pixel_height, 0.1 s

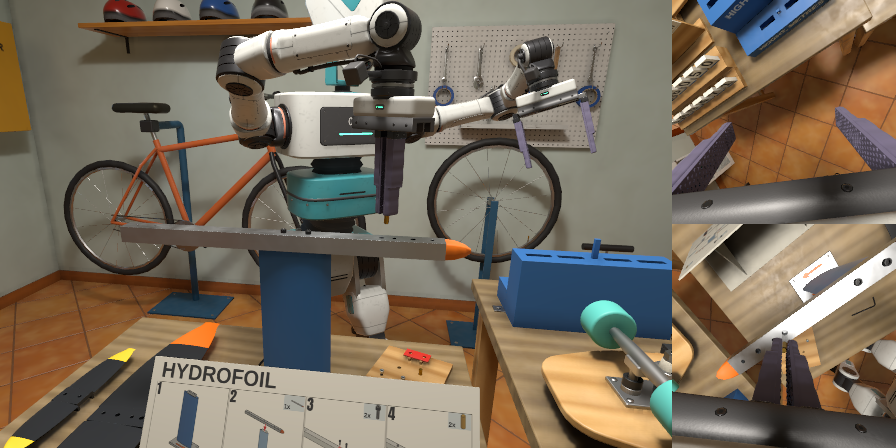R 82 150 633, -1 100 0, -60 0 80, 7. L 543 108 1002, 22 94 -27, -81 33 48, 128. Base. Camera 588, 0 27 96, 100 -1 0

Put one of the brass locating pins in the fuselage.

R383212429500500500493 L558155480 B500500500
